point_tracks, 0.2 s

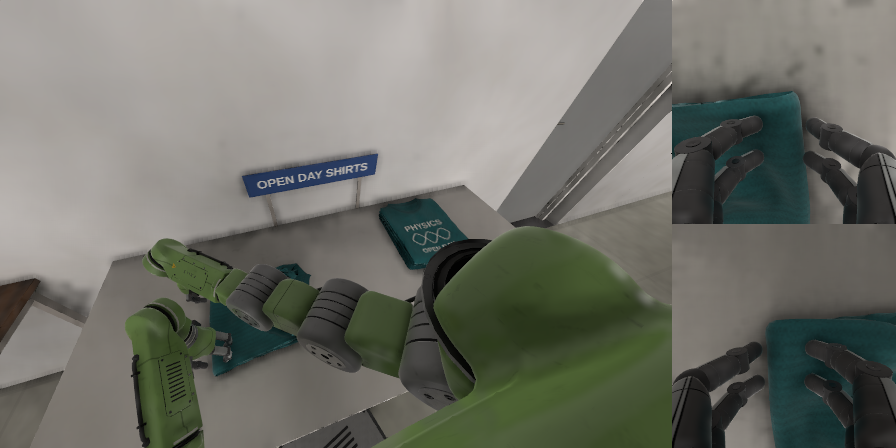R -418 230 759, 0 59 81, 95 -26 19, 40, tips 18 -28 147, 18 28 147, -18 28 147, -18 -28 147. L -339 367 629, 7 68 73, -96 24 -14, 40, tips 18 28 146, 18 -28 147, -18 -28 147, -18 28 146. Base. Head -34 46. Camera 1551, 0 -70 -72
0: (193.6, 277.1, 0.662)
1: (202.3, 293.7, 0.753)
2: (220.8, 288.2, 0.764)
3: (0.018, -0.028, 0.147)
4: (0.018, 0.028, 0.147)
5: (-0.018, 0.028, 0.147)
6: (-0.018, -0.028, 0.147)
10: (191.2, 341.2, 0.541)
11: (203.0, 357.2, 0.624)
12: (225.0, 350.3, 0.633)
13: (0.018, 0.028, 0.146)
14: (0.018, -0.028, 0.147)
15: (-0.018, -0.028, 0.147)
16: (-0.018, 0.028, 0.146)
base: (0.000, 0.000, 0.000)
head: (-0.601, 0.799)

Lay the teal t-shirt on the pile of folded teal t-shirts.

0: (194.3, 280.0, 0.669)
1: (203.5, 295.7, 0.762)
2: (221.6, 290.0, 0.772)
10: (191.7, 344.0, 0.548)
11: (204.9, 358.5, 0.633)
12: (226.3, 351.8, 0.640)
